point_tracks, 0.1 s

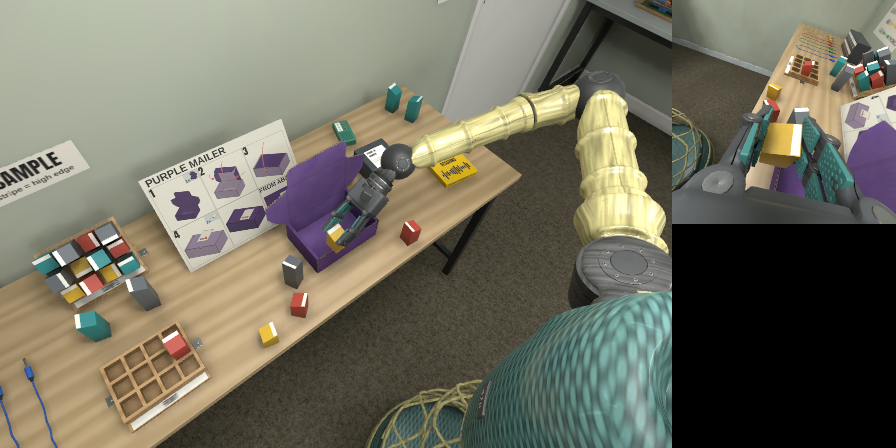R 5 22 1001, -64 75 16, -66 -64 39, 39. Base. Camera 1053, 4 -56 -83
0: (367.9, 195.5, 0.983)
1: (344.8, 239.6, 0.990)
2: (329.3, 224.4, 1.013)
base: (0.000, 0.000, 0.000)

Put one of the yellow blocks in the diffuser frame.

0: (361.1, 201.4, 0.957)
1: (332.4, 243.0, 0.968)
2: (320.8, 228.6, 0.989)
